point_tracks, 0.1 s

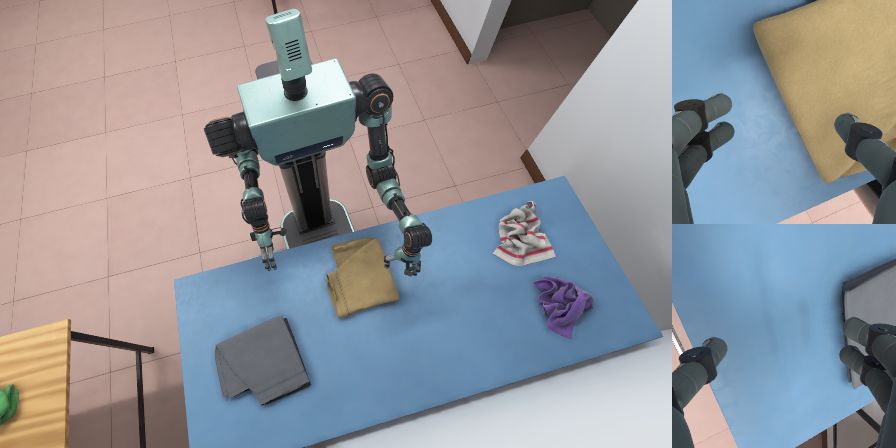R -245 125 1406, 12 74 66, 14 64 -75, 85, tips 0 -52 146, 12 51 147, -12 50 147. L 239 166 1394, -11 53 84, -98 -21 1, 76, tips 0 47 146, 12 -46 147, -12 -46 146. Base. Camera 2301, -4 -40 -91
0: (262.5, 233.0, 1.327)
1: (270.2, 246.5, 1.446)
2: (270.4, 266.2, 1.366)
3: (0.000, -0.052, 0.146)
4: (0.012, 0.051, 0.147)
5: (-0.012, 0.050, 0.147)
10: (407.2, 252.7, 1.292)
11: (386.1, 264.6, 1.394)
12: (411.0, 269.9, 1.393)
13: (0.000, 0.047, 0.146)
14: (0.012, -0.046, 0.147)
15: (-0.012, -0.046, 0.146)
base: (0.000, 0.000, 0.000)

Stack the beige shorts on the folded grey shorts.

0: (261.4, 233.5, 1.328)
1: (269.3, 246.8, 1.446)
2: (269.5, 266.6, 1.367)
4: (0.012, 0.050, 0.147)
5: (-0.012, 0.051, 0.146)
10: (406.1, 253.0, 1.291)
11: (385.1, 264.9, 1.393)
12: (410.2, 270.2, 1.392)
15: (-0.012, -0.046, 0.147)
base: (0.000, 0.004, -0.001)
